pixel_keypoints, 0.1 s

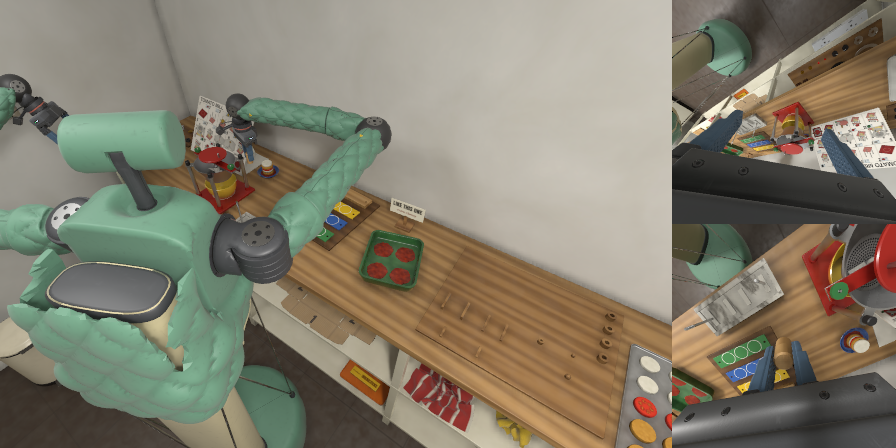R -345 -269 1413, 1 72 70, -59 -55 58, 23. L -966 -318 1306, 43 61 66, -12 -69 71, 110. Base. Camera 1098, -1 -71 -70

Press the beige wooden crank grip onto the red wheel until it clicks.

R396350515403392519401389509 L206330500 B500500500
